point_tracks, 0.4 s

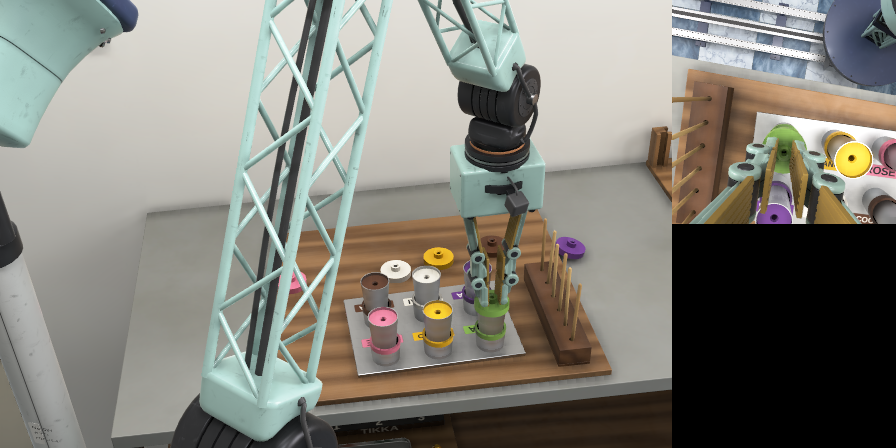R 241 99 1432, 7 82 57, -99 12 -6, 16. Base. Camera 1047, -7 -82 -57
0: (493.4, 223.1, 1.364)
1: (502.5, 285.4, 1.433)
2: (479.8, 288.3, 1.431)
base: (0.000, 0.000, 0.000)

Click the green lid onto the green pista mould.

0: (492.4, 233.9, 1.374)
1: (501.1, 295.1, 1.444)
2: (480.4, 297.8, 1.442)
